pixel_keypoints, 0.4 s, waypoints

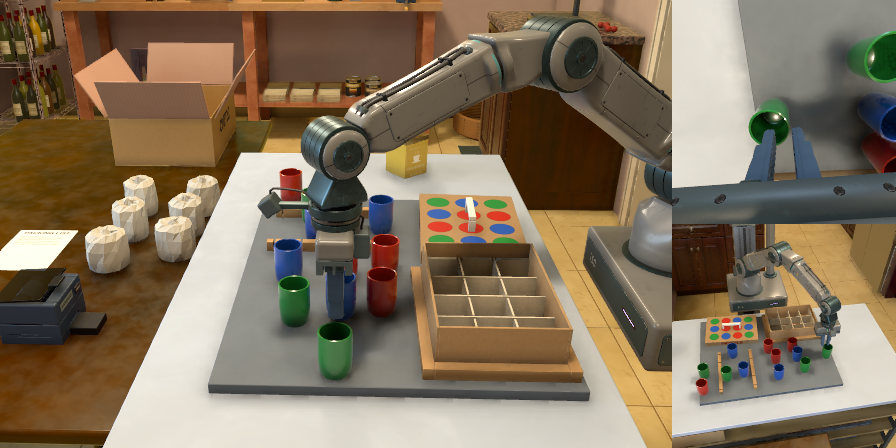R 0 110 962, 0 92 40, 4 -40 92, 17. Base. Camera 632, 0 -90 -43

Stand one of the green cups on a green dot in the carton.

R499535520497661519498640518 B500500500
